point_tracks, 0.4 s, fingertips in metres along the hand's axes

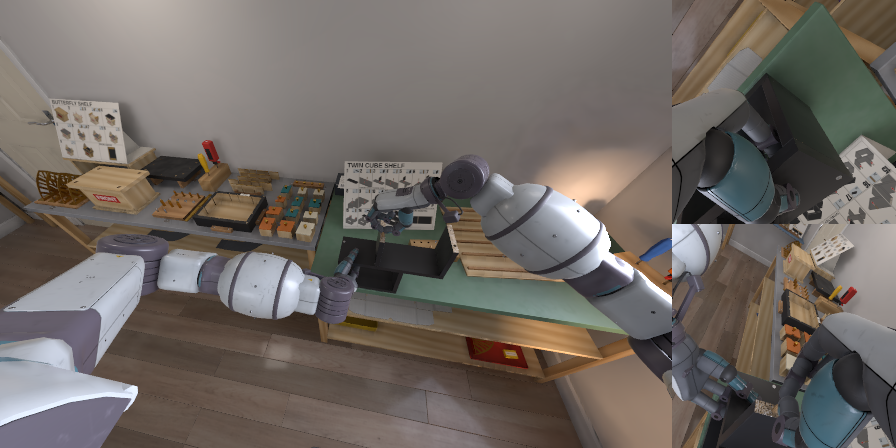R 136 19 646, -10 67 73, -90 -37 22, 0, tips 24 49 133, 28 65 135, 9 54 87. L 63 111 763, 40 -65 65, 0 -71 -71, 8, tips 21 -41 153, 31 -69 155, 5 -70 154. Base. Camera 757, 0 -71 -71
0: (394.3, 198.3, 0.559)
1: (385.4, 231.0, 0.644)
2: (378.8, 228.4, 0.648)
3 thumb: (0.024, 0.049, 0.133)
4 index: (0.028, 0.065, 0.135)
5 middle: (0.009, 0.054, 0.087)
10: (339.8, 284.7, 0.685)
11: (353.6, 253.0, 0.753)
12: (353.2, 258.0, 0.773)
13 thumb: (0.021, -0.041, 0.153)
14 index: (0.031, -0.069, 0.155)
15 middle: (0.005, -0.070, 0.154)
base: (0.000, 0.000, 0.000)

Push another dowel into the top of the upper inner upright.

0: (392.5, 205.3, 0.575)
1: (384.1, 236.4, 0.660)
2: (377.7, 233.8, 0.665)
3 thumb: (0.028, 0.072, 0.119)
4 index: (0.032, 0.044, 0.120)
5 middle: (0.009, 0.055, 0.083)
10: (339.8, 284.7, 0.686)
11: (353.5, 253.8, 0.756)
12: (353.2, 257.3, 0.771)
13 thumb: (0.025, -0.082, 0.134)
14 index: (0.028, -0.043, 0.142)
15 middle: (0.006, -0.057, 0.148)
